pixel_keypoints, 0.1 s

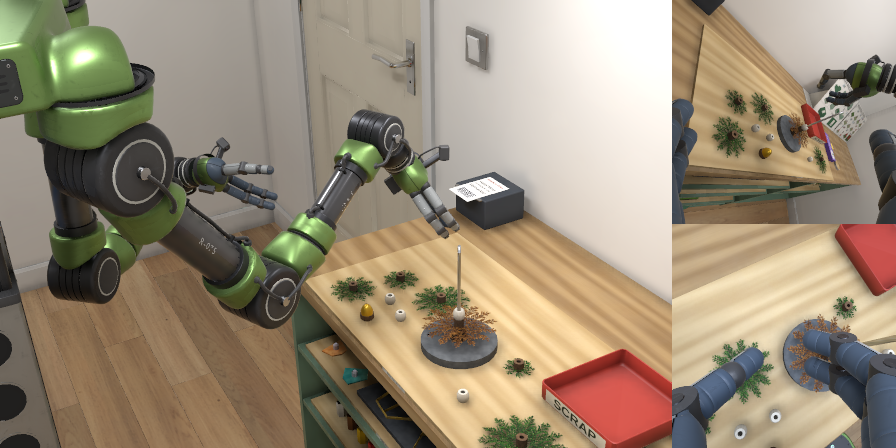R 202 -1 1645, 59 78 21, -3 28 -96, 30, tips 0 -24 146, 12 22 147, -12 22 147. L -137 -77 1806, 98 21 -6, 3 -38 -92, 126, tips 0 75 145, 12 -74 147, -12 -74 147. Base. Camera 1005, -6 -88 -48

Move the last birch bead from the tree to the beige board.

R585401478611482483613497480t500500500i500500500m500500500 L374423500 B500500500
